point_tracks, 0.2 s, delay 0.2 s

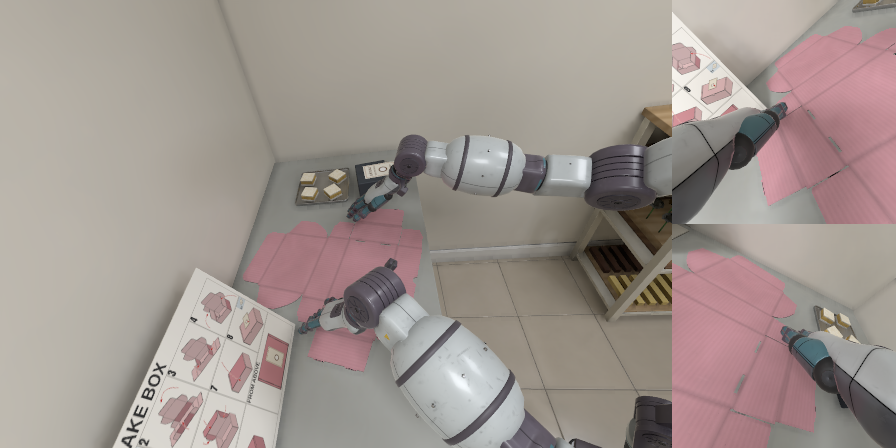R 160 -10 1003, 32 72 61, -84 -7 53, 35, tips 72 128 92, 37 177 120, 6 190 126. L 44 268 751, 33 71 62, 89 -1 -46, 34, tips 72 -128 92, 37 -174 124, 6 -190 126. Base. Camera 1549, -17 -70 -69
0: (376.4, 190.1, 0.930)
1: (393.8, 220.5, 0.988)
2: (377.6, 219.3, 1.018)
3: (0.072, 0.128, 0.092)
4: (0.037, 0.177, 0.120)
5: (0.006, 0.190, 0.126)
10: (337.0, 308.8, 0.676)
11: (364.0, 337.9, 0.739)
12: (343.3, 334.4, 0.763)
13: (0.072, -0.128, 0.092)
14: (0.037, -0.174, 0.124)
15: (0.006, -0.190, 0.126)
base: (0.000, 0.000, 0.000)

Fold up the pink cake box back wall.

0: (377.6, 194.2, 0.945)
1: (394.6, 224.0, 1.003)
2: (378.8, 222.7, 1.032)
3: (0.072, 0.128, 0.091)
5: (0.006, 0.189, 0.126)
10: (337.9, 314.8, 0.688)
11: (364.4, 342.8, 0.751)
12: (344.1, 339.2, 0.776)
14: (0.038, -0.177, 0.119)
15: (0.006, -0.189, 0.126)
